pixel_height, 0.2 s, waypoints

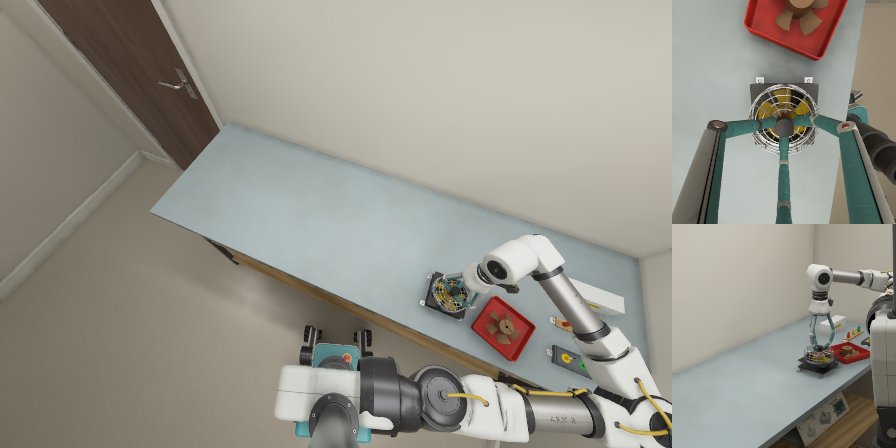R 385 836 177, 0 100 0, -81 0 -59, 23, tips 0 -18 198, 17 10 198, -14 8 198. Base. Camera 934, 0 89 45, 100 0 0

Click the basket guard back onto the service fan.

R452290084500500500505t500531487i462478481m539478479 B500500500
